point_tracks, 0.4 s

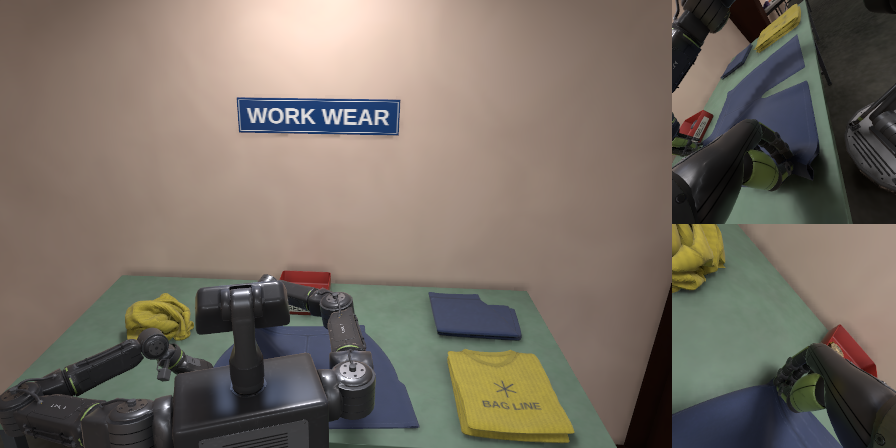R -263 343 1696, -1 93 37, -28 -36 89, 0, tips 16 48 121, 24 53 124, 4 54 124, -12 49 122, -28 51 109. L -362 475 1323, -2 93 36, -93 11 -34, 0, tips 16 -43 122, 22 -58 125, 4 -58 125, -12 -53 122, -27 -54 110. Base. Camera 994, 0 -93 -37
0: (257.4, 291.5, 1.651)
1: (259.6, 323.3, 1.687)
2: (258.8, 320.2, 1.705)
3: (0.016, 0.048, 0.121)
4: (0.024, 0.053, 0.124)
5: (0.004, 0.054, 0.124)
6: (-0.012, 0.049, 0.122)
7: (-0.028, 0.051, 0.109)
10: (197.7, 361.9, 1.279)
11: (197.6, 399.5, 1.319)
12: (205.1, 397.8, 1.326)
13: (0.016, -0.043, 0.122)
14: (0.022, -0.058, 0.125)
15: (0.004, -0.058, 0.125)
16: (-0.012, -0.053, 0.122)
17: (-0.027, -0.054, 0.110)
base: (0.000, 0.000, 0.000)

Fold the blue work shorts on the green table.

0: (258.8, 289.8, 1.648)
1: (260.9, 321.7, 1.684)
2: (260.1, 318.6, 1.702)
3: (0.019, 0.067, 0.111)
4: (0.020, 0.040, 0.118)
5: (0.005, 0.047, 0.121)
10: (202.6, 353.5, 1.268)
11: (202.3, 391.7, 1.308)
12: (209.9, 390.0, 1.315)
13: (0.019, -0.067, 0.110)
14: (0.020, -0.043, 0.119)
15: (0.005, -0.049, 0.121)
